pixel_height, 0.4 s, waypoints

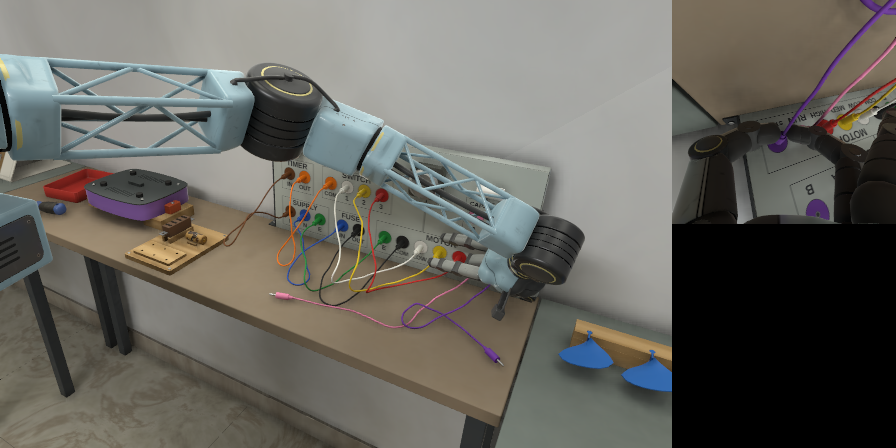R 338 548 835, 3 68 73, -88 -33 34, 7, tips 0 -17 158, 30 124 157, 0 13 160, -30 124 157. Camera 601, 1 45 89, 100 -2 0

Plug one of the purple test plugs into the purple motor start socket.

R492279053500500500493t500505497i500497502m500491496r500496503
